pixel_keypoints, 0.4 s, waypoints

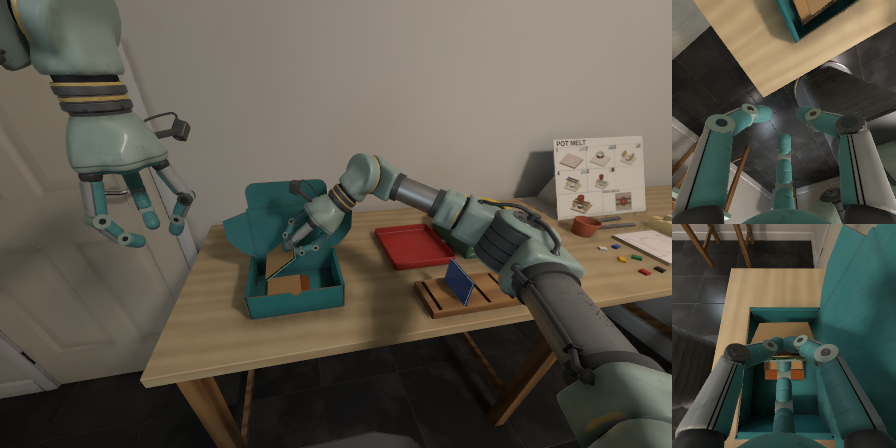R -107 50 564, -73 64 23, 17 -16 97, 3, tips 0 -7 146, 6 2 146, -13 7 147. L -256 5 349, 0 85 52, 98 -9 15, 35, tips 0 26 147, 22 -12 146, -22 -13 147. Camera 481, 0 -85 -52

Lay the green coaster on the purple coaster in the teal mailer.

R485510545449559550451557537t500511493i485492490m518490489 L279373500341501501295507499t500500500i500500500m500500500
